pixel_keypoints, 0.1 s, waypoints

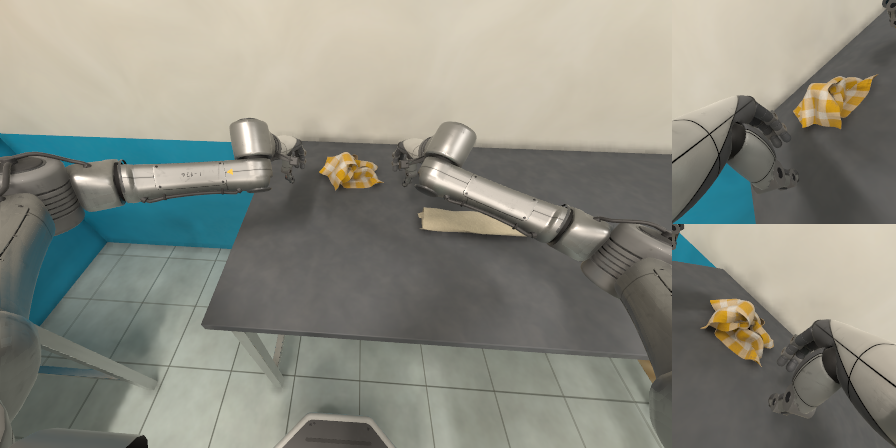R 186 -141 763, -3 51 86, -19 -85 50, 42, tips 14 22 134, 25 79 136, 6 80 135, -12 81 131. L -116 -151 773, 6 52 85, -28 83 -48, 41, tips 14 -23 134, 25 -79 135, 6 -80 135, -11 -81 131. Base. Head 3 48. Camera 1386, 0 -67 -75

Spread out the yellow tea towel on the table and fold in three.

R577378518567436523562411518t500501500i500501500m500500500r500500500 L450374519456429526462409517t500500500i500500500m500500500r500500500 B500500500 E501497
